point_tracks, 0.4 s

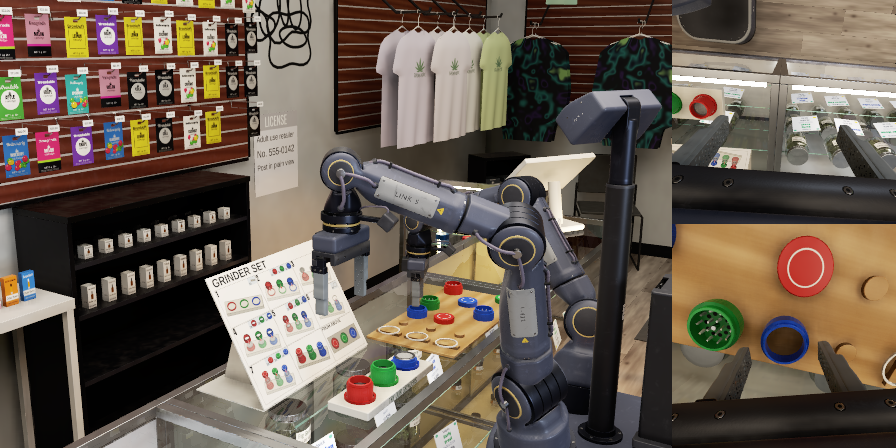R 227 204 2113, 0 97 23, -24 23 -95, 68. L 10 127 1304, 1 97 23, -55 19 -81, 110. Base. Camera 748, 0 -97 -23
0: (417.6, 254.9, 2.085)
1: (418.6, 291.6, 2.154)
2: (414.4, 301.6, 2.071)
10: (340.6, 228.9, 1.277)
11: (319.3, 307.6, 1.252)
12: (360.7, 286.9, 1.357)
base: (0.000, 0.000, 0.000)

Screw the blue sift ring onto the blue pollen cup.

0: (417.3, 255.2, 2.083)
1: (418.3, 291.9, 2.153)
2: (414.0, 301.9, 2.070)
10: (340.5, 228.9, 1.277)
11: (319.3, 307.7, 1.251)
12: (360.6, 286.9, 1.357)
